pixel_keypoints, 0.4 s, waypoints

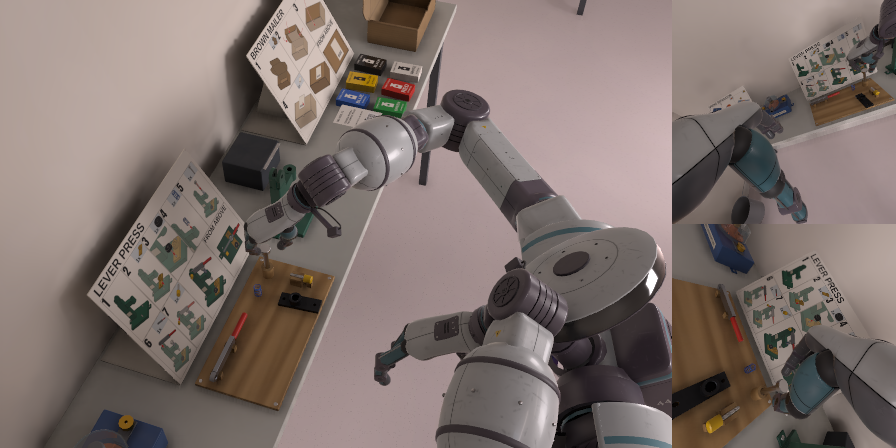R -148 50 1724, -9 43 90, -96 19 -18, 19, tips 21 30 153, 23 86 155, 8 54 93. L 152 238 1261, 1 65 76, 100 4 -4, 119, tips 21 14 152, 30 -130 154, 6 -130 154. Base. Camera 1460, -1 -65 -76

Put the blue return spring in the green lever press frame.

R414540508430576503410575509t500500500i500500500m500500499 L598656500635719500549713500 B500500500
